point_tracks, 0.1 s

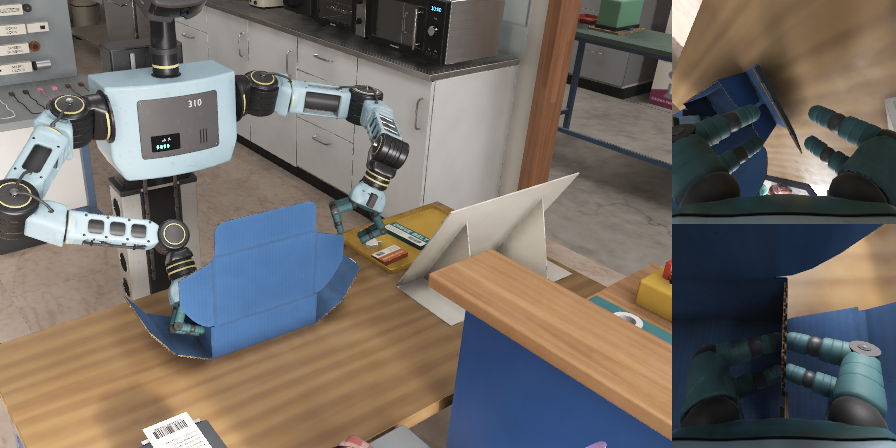R -270 235 1420, 34 94 -9, -82 24 -52, 0, tips 19 -6 107, 19 7 107, -19 6 107, -19 -6 107. L 29 30 1609, -42 88 22, 89 37 26, 43, tips 19 30 114, 19 -30 114, -19 -30 114, -19 30 114. Base. Camera 890, 3 -89 -45
0: (185.2, 282.2, 1.431)
1: (208.1, 335.8, 1.425)
2: (199.2, 339.0, 1.415)
3: (0.019, -0.006, 0.107)
4: (0.019, 0.007, 0.107)
5: (-0.019, 0.006, 0.107)
6: (-0.019, -0.006, 0.107)
10: (369.9, 189.9, 1.583)
11: (359.6, 240.7, 1.617)
12: (335.4, 230.9, 1.601)
13: (0.019, 0.030, 0.114)
14: (0.019, -0.030, 0.114)
15: (-0.019, -0.030, 0.114)
16: (-0.019, 0.030, 0.114)
base: (0.000, 0.000, 0.000)

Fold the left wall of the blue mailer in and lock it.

0: (184.6, 285.6, 1.439)
1: (207.7, 338.8, 1.428)
2: (198.8, 341.9, 1.418)
3: (0.019, 0.002, 0.101)
4: (0.019, -0.006, 0.096)
5: (-0.019, -0.007, 0.095)
6: (-0.019, 0.007, 0.095)
10: (380.1, 206.9, 1.613)
11: (366.2, 255.1, 1.651)
12: (347.6, 249.0, 1.610)
13: (0.019, 0.030, 0.115)
14: (0.019, -0.030, 0.115)
